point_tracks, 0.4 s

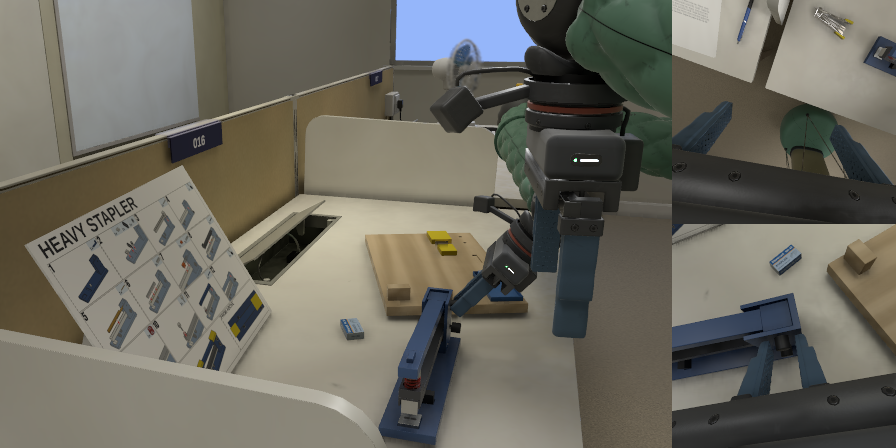R 193 120 997, -61 68 40, 29 -28 92, 26. L 166 46 490, 1 95 30, 16 -29 94, 110. Camera 500, 0 -95 -30
0: (517.4, 249.2, 0.948)
1: (459.2, 307.7, 0.976)
2: (462.6, 295.9, 1.018)
10: (571.1, 124.0, 0.455)
11: (542.9, 254.2, 0.552)
12: (570.4, 321.1, 0.429)

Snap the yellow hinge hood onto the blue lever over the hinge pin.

0: (513.5, 208.8, 0.983)
1: (456.9, 271.1, 0.998)
2: (467.9, 256.0, 1.071)
10: (571.4, 123.9, 0.455)
11: (543.2, 254.0, 0.552)
12: (570.6, 321.1, 0.429)
